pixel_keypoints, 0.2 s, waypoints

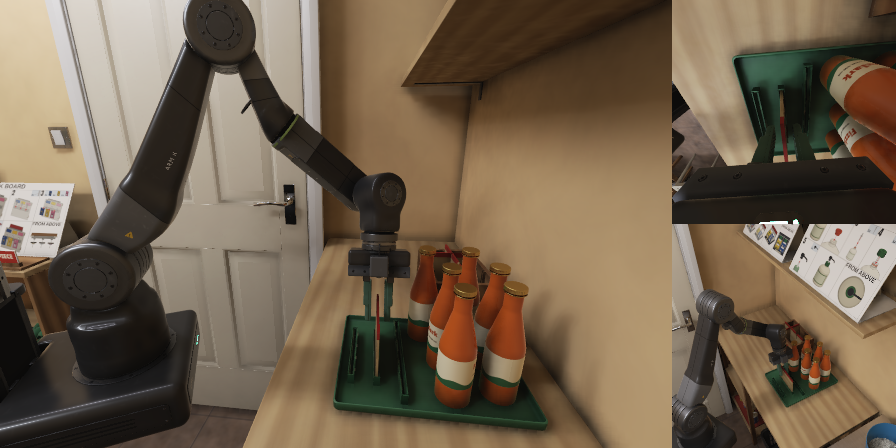R 78 168 572, -2 100 4, 99 2 -11, 24. Base. Camera 414, -1 -96 -29

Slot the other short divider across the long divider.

R542538500534631498545632502 B500500500
